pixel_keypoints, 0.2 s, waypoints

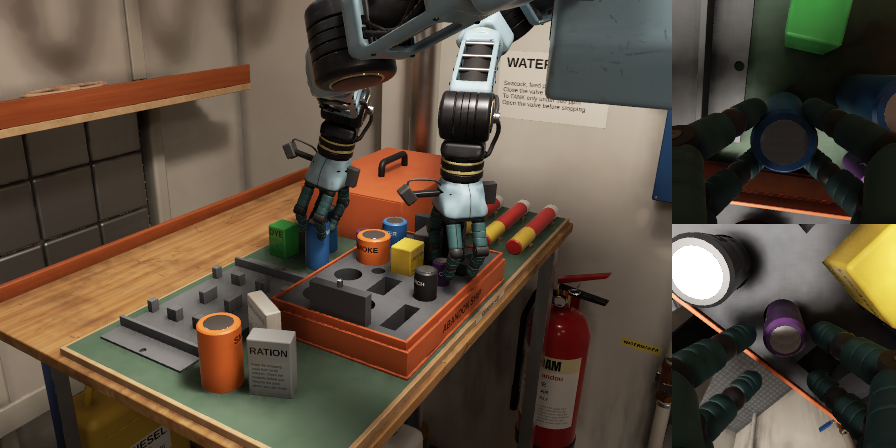R 177 57 944, 0 92 39, -19 -38 91, 33, tips 18 -25 131, 19 25 131, -19 24 131, -19 -24 131. L -31 1 1095, -21 87 44, 43 -32 84, 20, tips 19 18 130, 19 -18 130, -19 -19 130, -19 19 130. Base. Camera 1382, -1 -93 -36

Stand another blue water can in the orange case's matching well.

R628383514620506516610490506t500503500i500495499m500496500r500504499 L503367452487466444484474453t499491497i500515494m500516494r500483494 B501500500
